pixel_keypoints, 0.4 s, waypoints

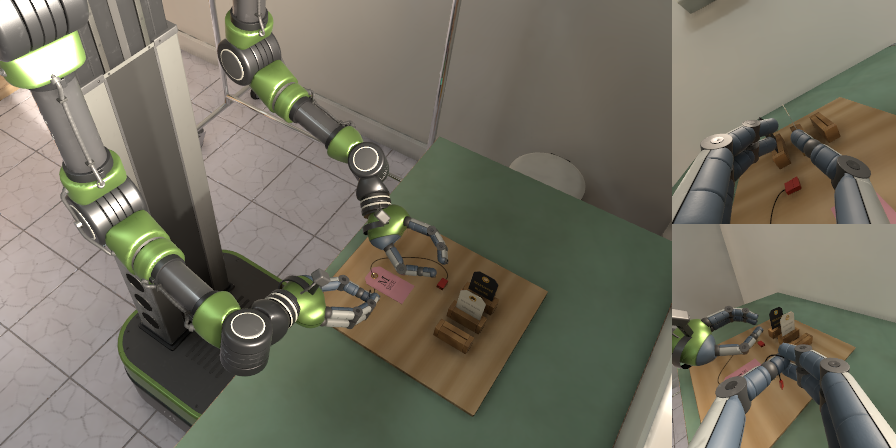R 53 127 1063, 90 4 43, 25 75 -61, 0, tips 0 -3 146, 12 3 147, -12 3 147. L 181 73 1164, 72 60 -35, -63 78 4, 14, tips 0 16 146, 12 -15 146, -12 -15 146. Base. Camera 1865, 1 -63 -78

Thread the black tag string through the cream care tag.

Rt500514493i500489495m500488495 L552518467598590488607574501t500500500i500501500m500500500 B500500500
